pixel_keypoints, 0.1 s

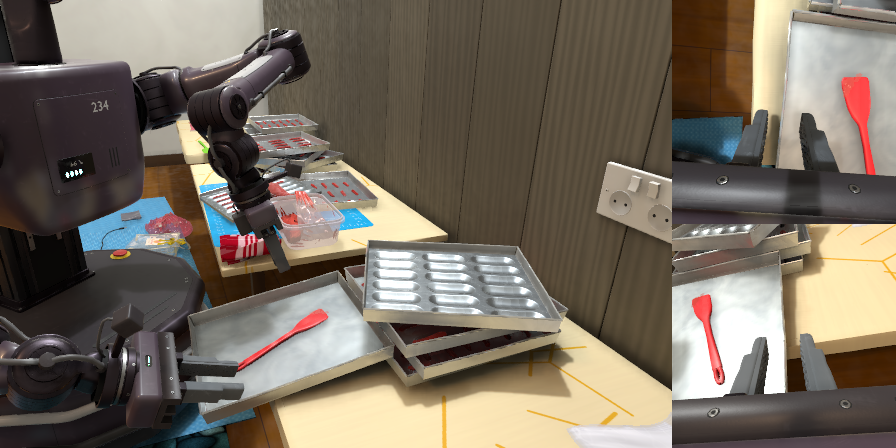R -136 200 608, 85 20 49, 36 48 -80, 28. L -101 68 861, 33 88 35, 32 24 -92, 28. Camera 481, 0 -92 -38

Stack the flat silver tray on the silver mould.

R297728505 L418470501
